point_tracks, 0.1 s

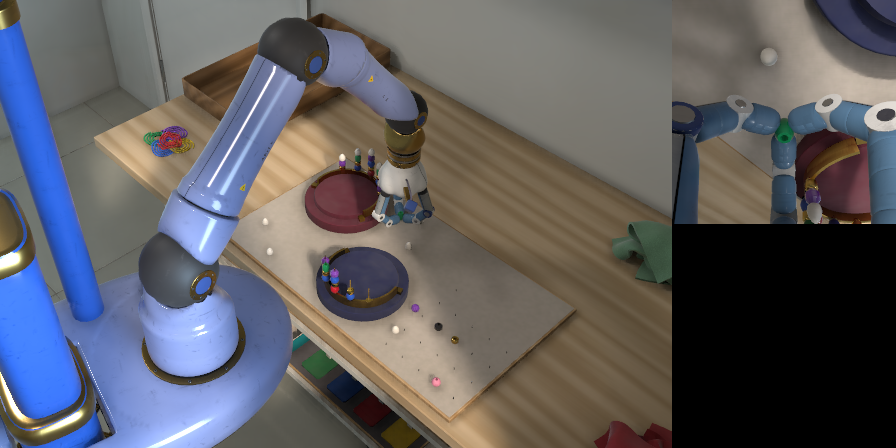R 123 -8 1599, 2 72 69, -91 -28 31, 8, tips 0 -12 132, 11 6 132, -11 6 131. Base. Camera 1141, -1 -73 -68
0: (402.0, 170.2, 1.516)
1: (406.5, 220.7, 1.595)
2: (392.7, 216.6, 1.604)
3: (0.000, -0.012, 0.132)
4: (0.011, 0.006, 0.132)
5: (-0.011, 0.006, 0.131)
base: (0.000, 0.000, 0.000)

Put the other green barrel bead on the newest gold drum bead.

0: (391.4, 179.2, 1.476)
1: (393.9, 230.5, 1.554)
2: (384.2, 226.9, 1.562)
3: (0.000, -0.009, 0.130)
4: (0.005, 0.003, 0.128)
5: (-0.005, 0.003, 0.128)
